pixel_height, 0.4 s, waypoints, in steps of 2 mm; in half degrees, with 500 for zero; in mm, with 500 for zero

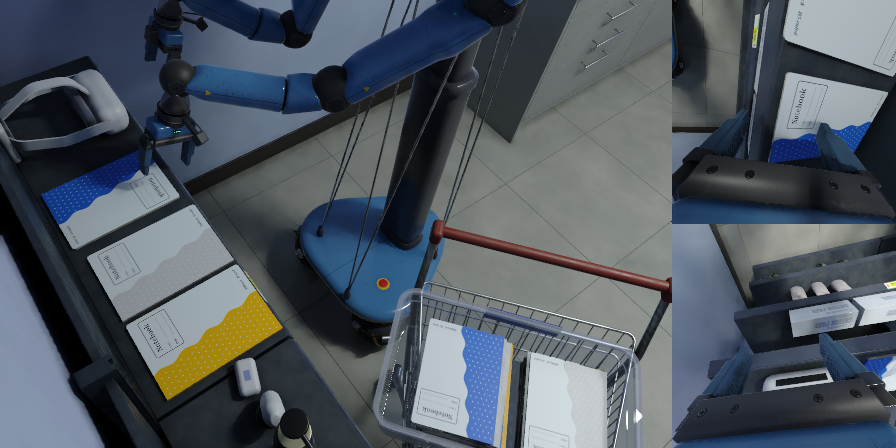R -390 1007 1151, -28 94 -20, 59 0 -81, 94. L -325 1011 840, -25 95 -21, -74 -33 -59, 94. Camera 2095, 5 83 56, 100 -6 0

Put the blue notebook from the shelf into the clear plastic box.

R159067544 L158159537500501501500
